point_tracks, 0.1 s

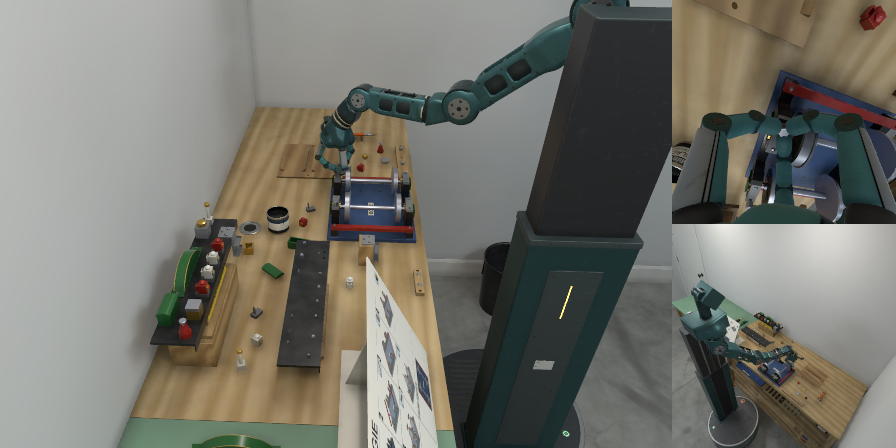R 6 -155 1552, 2 80 60, 98 11 -18, 8, tips 0 -12 136, 10 6 136, -11 6 136. Base. Camera 854, 1 -81 -58
0: (336.3, 132.8, 1.480)
1: (332.5, 169.5, 1.555)
2: (341.8, 170.3, 1.550)
3: (0.000, -0.012, 0.136)
4: (0.010, 0.006, 0.136)
5: (-0.011, 0.006, 0.136)
base: (0.000, 0.000, 0.000)

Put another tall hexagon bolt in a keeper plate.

0: (336.3, 133.0, 1.481)
1: (331.9, 169.5, 1.556)
2: (342.3, 170.5, 1.550)
3: (0.000, -0.015, 0.136)
4: (0.011, 0.006, 0.136)
5: (-0.013, 0.007, 0.136)
